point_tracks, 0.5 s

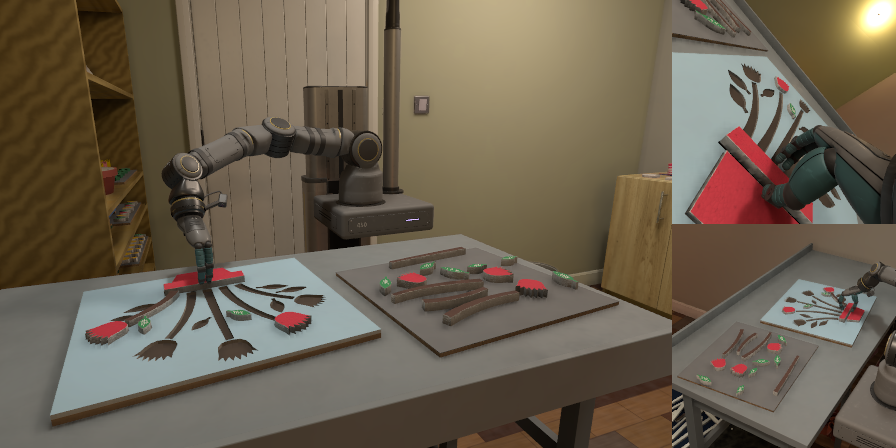R -257 98 818, 1 97 25, 42 22 -88, 29, tips 12 17 104, 18 59 106, 4 60 105. Base. Camera 329, -2 -97 -24
0: (197.6, 213.2, 0.789)
1: (201.6, 269.3, 0.840)
2: (205.2, 277.4, 0.797)
3: (0.012, 0.017, 0.104)
4: (0.018, 0.059, 0.106)
5: (0.004, 0.060, 0.105)
base: (0.000, 0.000, 0.000)

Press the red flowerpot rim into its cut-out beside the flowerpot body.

0: (198.3, 210.5, 0.785)
1: (201.0, 261.1, 0.853)
2: (204.8, 272.4, 0.813)
3: (0.012, 0.019, 0.105)
5: (0.004, 0.059, 0.105)
